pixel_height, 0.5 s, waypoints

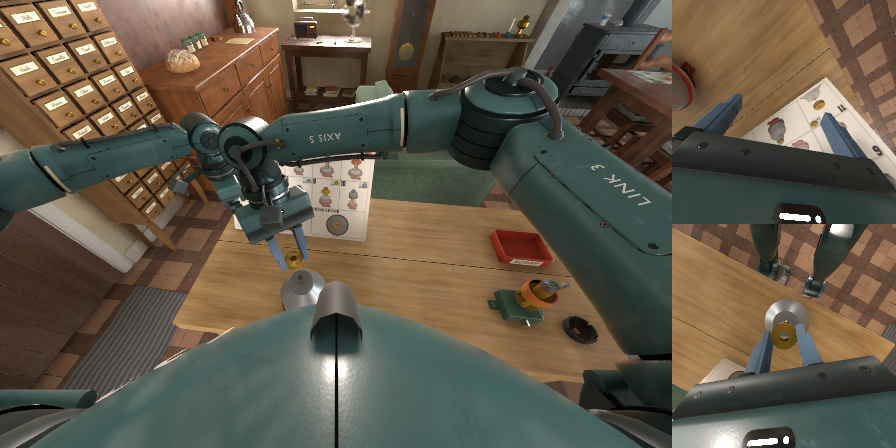R -80 360 220, 19 94 -29, -84 0 -54, 33. L -247 419 393, -1 100 0, -52 0 86, 110. Base. Head 0 50. Camera 571, 0 77 64, 100 0 0

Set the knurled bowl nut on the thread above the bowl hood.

R298271169500500501490 L238210153 B500500500
